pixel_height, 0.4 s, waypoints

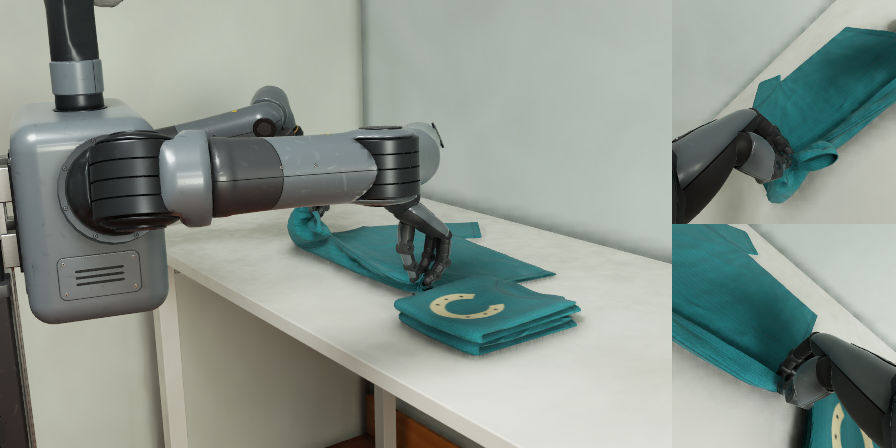R 122 465 1444, -15 99 -8, 87 17 46, 0, tips 14 43 121, 24 56 124, 6 59 124, -13 52 121. L -55 410 1715, -11 99 -6, -88 -13 -46, 0, tips 16 -45 121, 24 -56 124, 6 -56 124, -13 -51 121. Base. Camera 507, -1 25 97, 100 3 0

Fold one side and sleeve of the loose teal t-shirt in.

R425270044494500512500t508530483i498481491m500488495r500500500 L343201102495499511500t506471483i498520491m500511495r500500500 B500500500
